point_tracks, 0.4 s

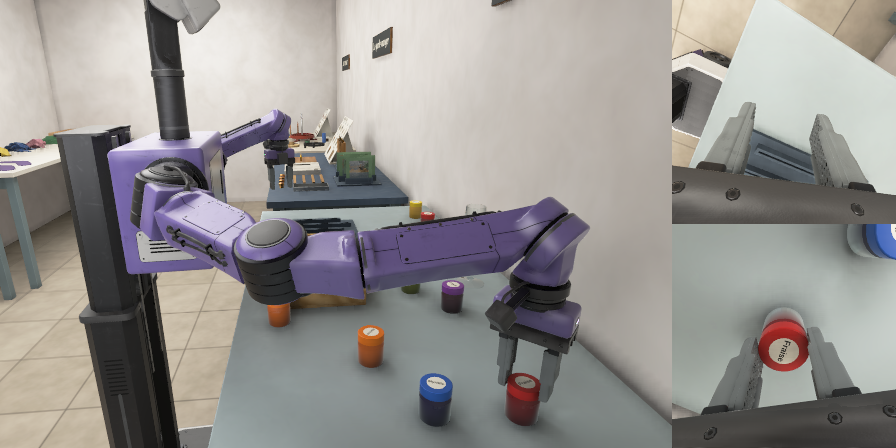R 257 212 595, 1 95 30, -77 -19 61, 43. L -190 -136 1520, 2 96 30, 91 -14 38, 51. Base. Camera 434, -1 -95 -30
0: (535.8, 300.1, 0.559)
1: (549.1, 389.6, 0.576)
2: (501.3, 370.8, 0.614)
10: (278.1, 148.9, 1.484)
11: (290.0, 182.7, 1.533)
12: (270.2, 184.8, 1.506)
base: (0.000, 0.000, 0.000)

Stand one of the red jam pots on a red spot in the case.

0: (531.0, 288.4, 0.562)
1: (543.7, 377.4, 0.580)
2: (497.9, 360.1, 0.617)
10: (278.2, 148.7, 1.485)
11: (290.0, 182.5, 1.535)
12: (270.2, 184.6, 1.508)
base: (0.000, 0.000, -0.001)
